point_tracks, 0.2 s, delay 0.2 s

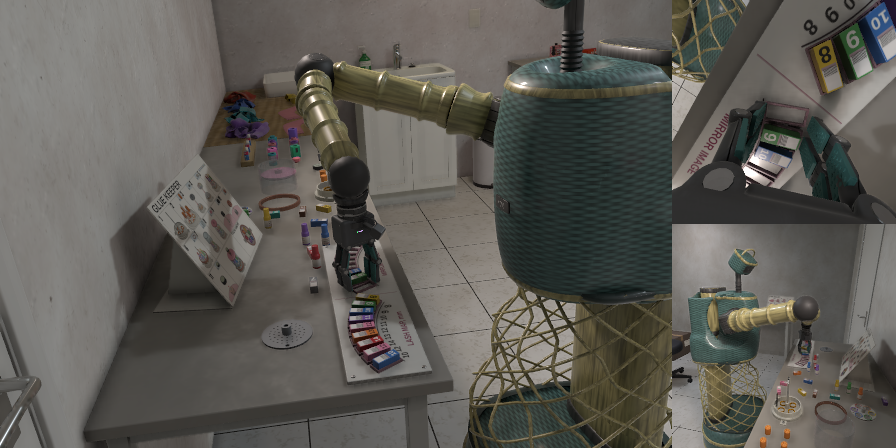R 49 115 1334, 10 92 38, -89 25 -39, 56. Base. Camera 1449, -9 -92 -38
0: (352.5, 225.2, 1.289)
1: (372.1, 270.3, 1.349)
2: (342.2, 280.1, 1.320)
base: (0.000, 0.000, 0.000)

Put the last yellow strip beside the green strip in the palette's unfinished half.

0: (352.3, 223.0, 1.288)
1: (371.9, 268.2, 1.348)
2: (341.9, 278.0, 1.319)
